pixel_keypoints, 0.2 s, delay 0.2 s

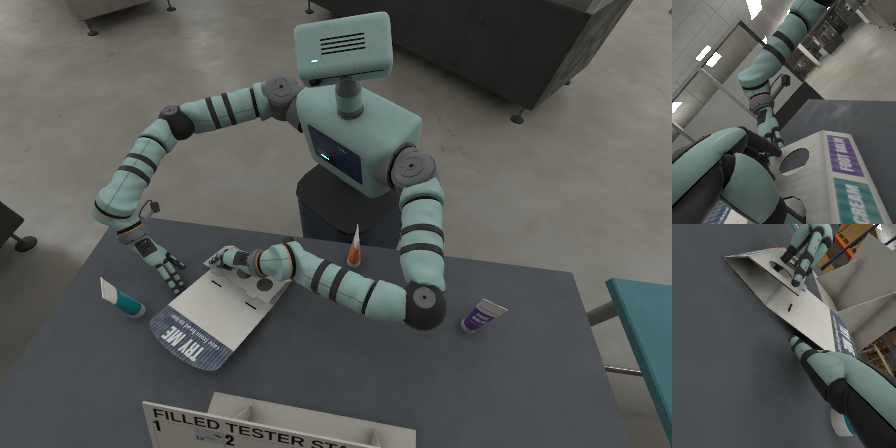R -451 124 803, -12 65 75, 72 58 -38, 23, tips 47 87 63, 22 116 86, 3 129 86. L -266 112 771, -44 46 77, 88 39 27, 60, tips 12 10 103, 13 -88 104, 5 -36 62. Base. Camera 735, 3 -57 -82

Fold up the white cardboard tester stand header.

R314529499324561501333579497t501500500i500504495m500499500 L405539507409573505381558507t502501500i501501501m500500500 B500500500
